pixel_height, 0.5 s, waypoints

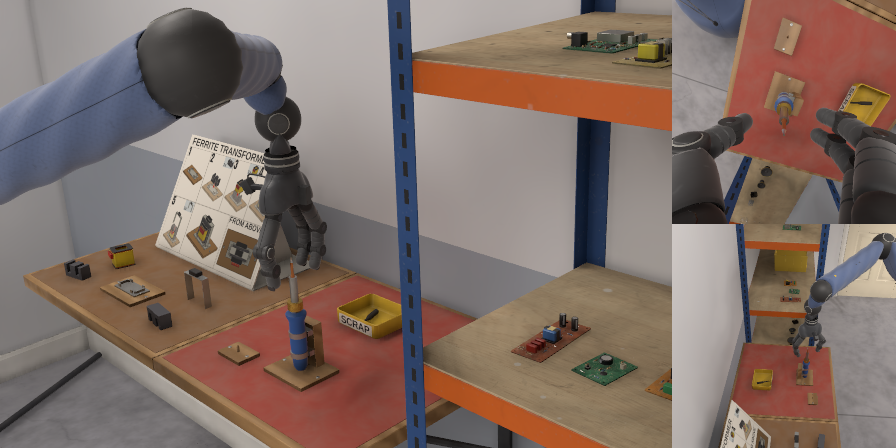R -117 590 1418, 0 100 0, 54 0 84, 80, tips 0 -53 177, 15 51 178, -15 48 179. Base. Camera 800, -2 34 94, 100 7 0

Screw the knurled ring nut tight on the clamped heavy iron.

R289212307508499483517t500493500i500508501m500510500 B500500500
